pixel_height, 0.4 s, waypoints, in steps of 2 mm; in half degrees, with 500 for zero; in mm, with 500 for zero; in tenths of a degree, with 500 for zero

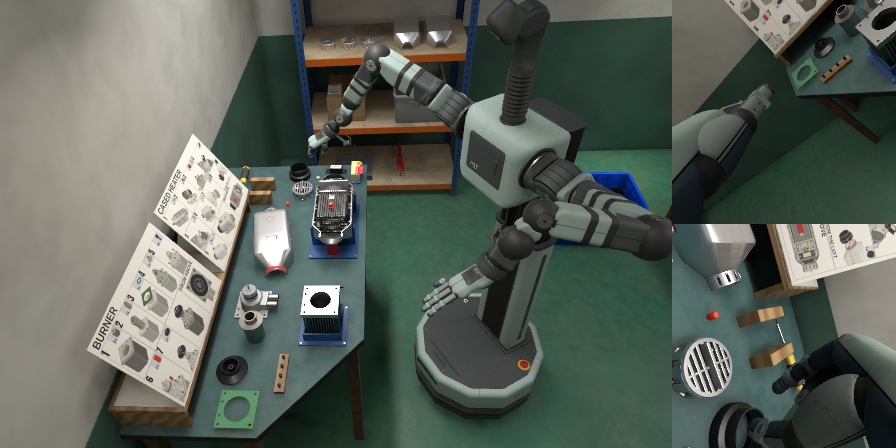R -153 1103 1583, -12 96 27, -96 -4 -27, 15, tips 13 20 105, 13 59 106, 6 37 62, -9 34 56. L 217 906 693, 1 100 0, 98 -1 20, 25, tips 46 -87 63, 22 -121 81, 4 -129 85, -15 -122 82. Base. Camera 2060, -5 68 73, 100 7 0

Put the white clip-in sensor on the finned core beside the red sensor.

R316169413516486500501t500500500i500500500m500500500r500500500 L459301577500500500501t500500500i500499499m500500500r500500500 B500500500
